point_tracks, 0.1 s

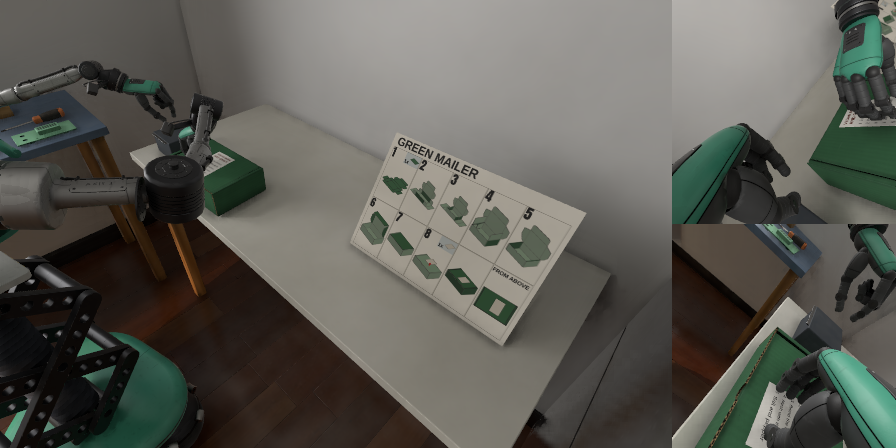R -401 -178 1065, 0 74 67, -74 -45 50, 36, tips 15 21 124, 21 72 126, 4 72 126, -12 73 122, -28 75 109. L -524 -337 1147, 36 66 66, -92 37 14, 9, tips 15 -30 124, 16 -64 125, 6 -43 74, -10 -40 66, -21 -39 60. Base. Camera 1477, 1 -75 -66
0: (185.2, 123.0, 0.985)
1: (201.9, 165.0, 1.051)
2: (191.1, 157.8, 1.079)
3: (0.015, 0.021, 0.124)
4: (0.021, 0.072, 0.126)
5: (0.004, 0.072, 0.126)
6: (-0.012, 0.073, 0.122)
7: (-0.028, 0.075, 0.109)
10: (139.1, 79.5, 1.068)
11: (162.6, 116.7, 1.149)
12: (170.6, 112.9, 1.145)
13: (0.015, -0.030, 0.124)
14: (0.016, -0.064, 0.125)
15: (0.006, -0.043, 0.074)
16: (-0.010, -0.040, 0.066)
17: (-0.021, -0.039, 0.060)
base: (0.000, 0.000, 0.000)

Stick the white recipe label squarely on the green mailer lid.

0: (186.1, 126.2, 0.992)
1: (202.4, 167.7, 1.058)
2: (191.6, 160.5, 1.086)
3: (0.015, 0.021, 0.125)
4: (0.021, 0.073, 0.125)
5: (0.004, 0.073, 0.126)
7: (-0.027, 0.075, 0.109)
10: (139.6, 79.9, 1.069)
11: (163.0, 117.0, 1.150)
12: (171.1, 113.2, 1.146)
13: (0.015, -0.029, 0.124)
16: (-0.010, -0.041, 0.066)
17: (-0.021, -0.039, 0.059)
